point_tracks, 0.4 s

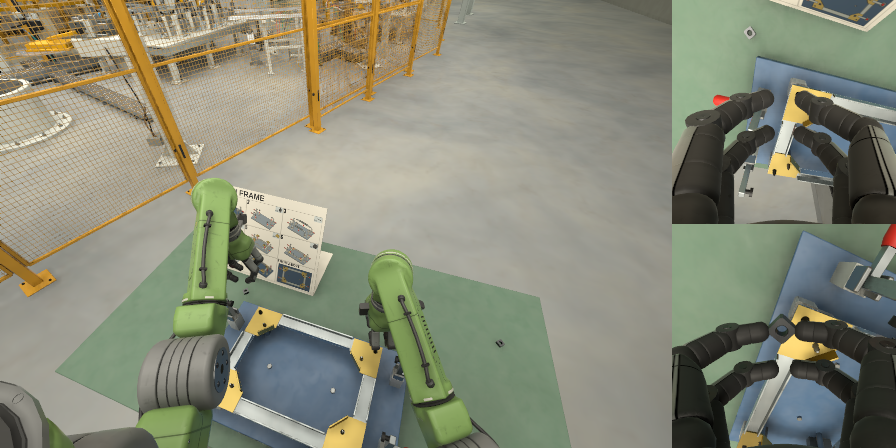R 105 271 696, 1 71 71, 6 71 -71, 18, tips 18 -18 131, 18 16 131, -18 12 129, -18 -13 129. L -243 129 722, 0 72 70, 99 8 -8, 17, tips 18 17 146, 18 -17 146, -18 -16 146, -18 17 146. Base. Camera 1674, 0 -71 -70
0: (382.0, 306.8, 0.611)
1: (375.3, 322.7, 0.709)
2: (377.8, 337.6, 0.682)
3: (0.018, -0.018, 0.131)
4: (0.018, 0.016, 0.131)
5: (-0.018, 0.012, 0.129)
6: (-0.018, -0.013, 0.129)
10: (230.6, 241.4, 0.638)
11: (249.5, 272.6, 0.721)
12: (235.8, 271.3, 0.724)
13: (0.018, 0.017, 0.146)
14: (0.018, -0.017, 0.146)
15: (-0.018, -0.016, 0.146)
16: (-0.018, 0.017, 0.146)
base: (0.000, 0.000, 0.000)

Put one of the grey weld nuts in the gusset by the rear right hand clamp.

0: (359.3, 333.2, 0.596)
1: (354.0, 349.4, 0.688)
2: (358.3, 358.5, 0.673)
3: (0.018, -0.016, 0.130)
4: (0.018, 0.013, 0.129)
10: (230.4, 241.5, 0.638)
11: (249.4, 272.7, 0.720)
12: (235.7, 271.4, 0.723)
13: (0.018, 0.017, 0.147)
14: (0.018, -0.018, 0.147)
15: (-0.018, -0.017, 0.146)
16: (-0.018, 0.018, 0.146)
